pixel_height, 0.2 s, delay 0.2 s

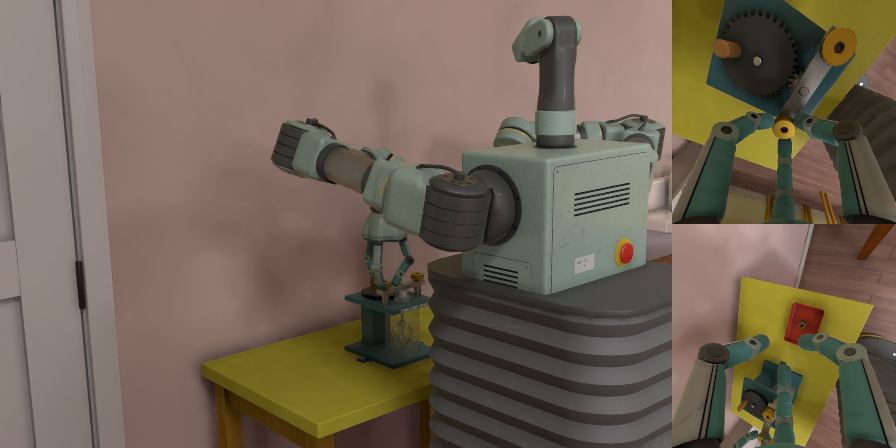R 343 413 1933, -15 92 37, 31 40 -86, 39, tips 0 -28 147, 24 13 146, -24 14 146. L 91 479 1756, 0 100 0, 99 0 13, 27, tips 0 21 146, 18 -11 147, -19 -10 147. Base. Camera 661, -1 20 98, 100 3 0

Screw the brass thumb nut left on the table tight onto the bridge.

R489228248500500500501t500500500i500500500m500500500 L375261226508500504534t500516500i515492499m486491500 B500500500
